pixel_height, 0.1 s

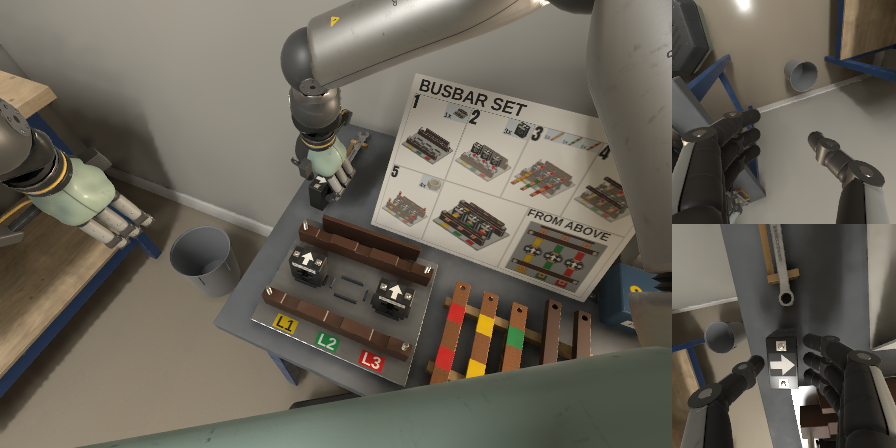R -28 526 462, 1 98 20, 87 9 -49, 44, tips 0 -31 145, 23 30 146, 0 30 147, -23 30 146. L -340 417 302, -9 94 32, -74 -28 62, 54, tips 0 37 145, 23 -35 147, 0 -35 147, -23 -35 147. Base. Head -9 56. Camera 591, 0 83 56, 100 0 0

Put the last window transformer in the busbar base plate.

R322181062500500500501t500500500i500501500m500500500r500501500 L116211174500500500501t500500500i500500500m500500500r500500500 B500500500 E501500
